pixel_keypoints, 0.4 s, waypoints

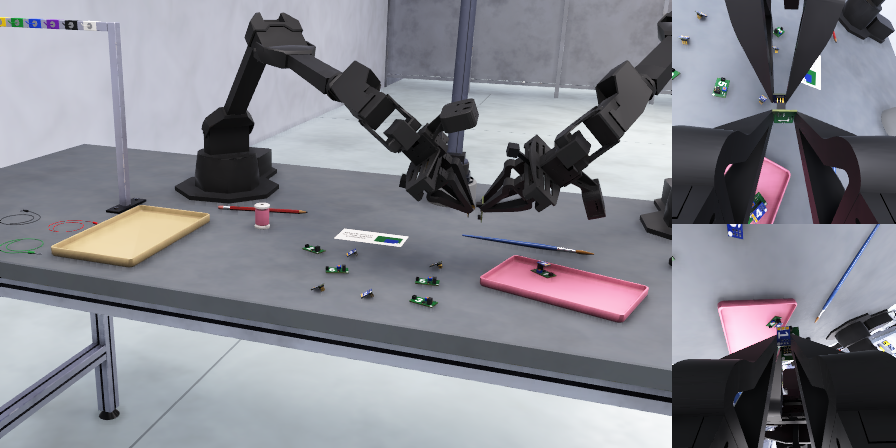R 201 -31 1120, 71 66 26, 25 -57 78, 11. L 234 -31 1118, -66 51 55, 21 -58 79, 19. Camera 413, 2 -95 -30

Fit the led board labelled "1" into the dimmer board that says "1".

R572391504624476508625465501 L716403500652460496651476504
